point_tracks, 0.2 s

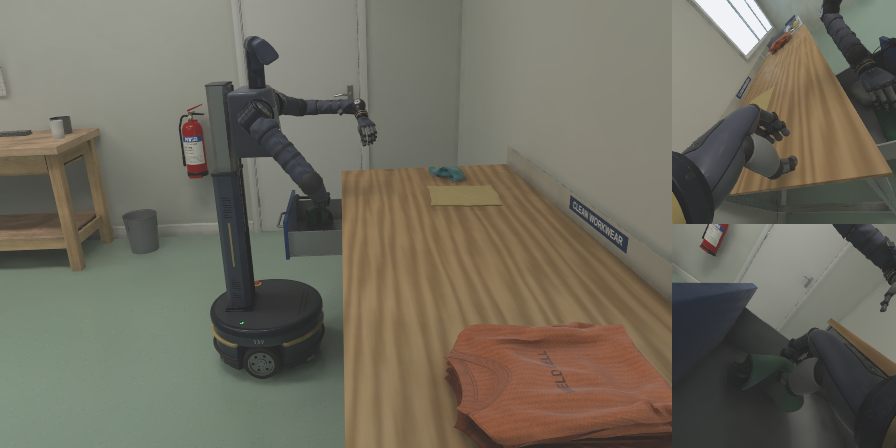R -81 -71 2584, 4 66 75, -1 -75 66, 6, tips 17 41 121, 21 63 125, 4 62 125, -13 58 122, -28 59 109. L 142 -394 2680, 10 99 8, -21 -6 98, 34, tips 15 -23 124, 21 -71 125, 4 -71 125, -13 -72 122, -27 -74 109. Base. Camera 1490, -4 -94 -34
0: (316.1, 189.9, 2.494)
1: (317.8, 209.8, 2.575)
2: (317.9, 205.8, 2.592)
3: (0.017, 0.041, 0.121)
4: (0.021, 0.063, 0.125)
5: (0.004, 0.062, 0.125)
6: (-0.013, 0.058, 0.122)
7: (-0.028, 0.059, 0.109)
10: (361.6, 117.4, 2.670)
11: (362.6, 142.7, 2.706)
12: (365.6, 141.7, 2.654)
13: (0.015, -0.023, 0.124)
14: (0.021, -0.071, 0.125)
15: (0.004, -0.071, 0.125)
16: (-0.013, -0.072, 0.122)
17: (-0.027, -0.074, 0.109)
base: (0.000, 0.000, 0.000)

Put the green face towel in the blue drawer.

0: (316.2, 193.2, 2.485)
1: (317.8, 212.8, 2.568)
2: (317.8, 209.7, 2.581)
3: (0.017, 0.051, 0.117)
4: (0.021, 0.053, 0.122)
5: (0.004, 0.057, 0.123)
6: (-0.012, 0.058, 0.121)
10: (361.6, 117.4, 2.670)
11: (362.6, 142.7, 2.706)
12: (365.5, 141.7, 2.654)
13: (0.015, -0.022, 0.124)
